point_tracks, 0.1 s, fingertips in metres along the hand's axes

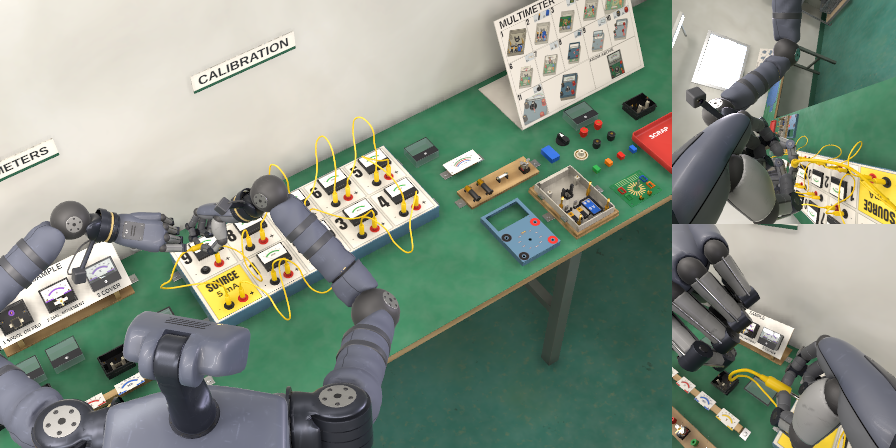R -282 53 2045, -34 85 41, -72 -52 46, 0, tips 18 36 105, 19 56 107, 7 45 63, -11 43 56, -22 42 51. L -331 48 1990, 38 18 91, -92 -5 39, 12, tips 17 -28 106, 18 -66 107, 7 -44 74, -10 -40 66, -21 -39 59. Base. Camera 1894, -6 -63 -78
0: (215.9, 199.2, 1.996)
1: (202.0, 251.4, 2.041)
2: (195.6, 246.3, 2.050)
3 thumb: (0.018, 0.036, 0.105)
4 index: (0.019, 0.056, 0.107)
5 middle: (0.007, 0.045, 0.063)
6 ring: (-0.011, 0.043, 0.056)
7 little: (-0.022, 0.042, 0.051)
10: (137.2, 237.0, 1.882)
11: (163.9, 246.3, 1.997)
12: (177.5, 247.3, 1.984)
13 thumb: (0.017, -0.028, 0.106)
14 index: (0.018, -0.066, 0.107)
15 middle: (0.007, -0.044, 0.074)
16 ring: (-0.010, -0.040, 0.066)
17 little: (-0.021, -0.039, 0.059)
base: (0.000, 0.000, 0.000)

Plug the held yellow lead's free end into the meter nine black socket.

0: (214.4, 200.7, 2.000)
1: (200.4, 253.4, 2.041)
2: (194.0, 248.4, 2.051)
3 thumb: (0.019, 0.052, 0.098)
4 index: (0.024, 0.037, 0.089)
6 ring: (-0.011, 0.043, 0.055)
7 little: (-0.021, 0.041, 0.051)
10: (140.7, 238.1, 1.886)
11: (169.9, 244.0, 2.001)
12: (182.6, 247.4, 1.987)
14 index: (0.017, -0.066, 0.108)
15 middle: (0.007, -0.043, 0.074)
base: (0.000, 0.000, -0.001)
